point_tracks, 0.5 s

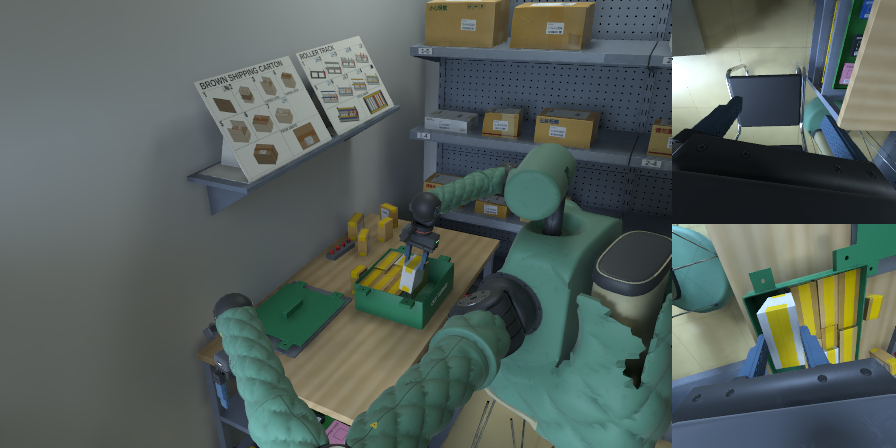R 253 125 1732, -8 85 52, -84 -34 42, 43. L -206 378 1252, 6 90 44, 69 -35 63, 110. Base. Camera 1103, -5 -90 -44
0: (420.2, 230.3, 1.670)
1: (423.0, 265.7, 1.719)
2: (405.1, 258.5, 1.745)
10: (238.7, 345.0, 1.199)
11: (267.3, 371.6, 1.293)
12: (222.5, 402.2, 1.211)
base: (0.000, 0.000, 0.000)

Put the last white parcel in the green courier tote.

0: (419.5, 248.4, 1.698)
1: (420.6, 282.0, 1.749)
2: (406.3, 276.0, 1.771)
10: (238.7, 345.1, 1.199)
11: (267.3, 371.6, 1.293)
12: (222.5, 402.2, 1.211)
